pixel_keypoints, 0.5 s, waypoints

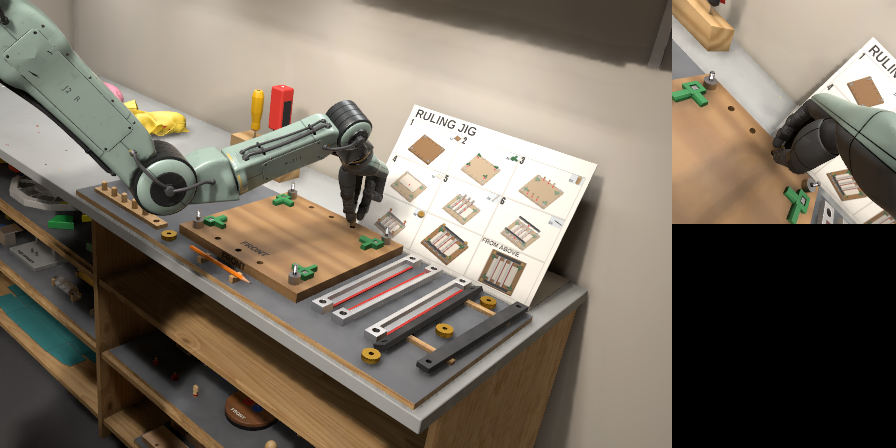R 37 -25 1439, -9 88 46, 45 -38 81, 1, tips 20 44 148, 30 63 150, 8 64 149, -13 52 67. Base. Camera 1406, 12 -90 -42

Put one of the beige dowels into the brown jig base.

R523408503515489504518484501t501507498i499495498m500497498r500499500 B500500500
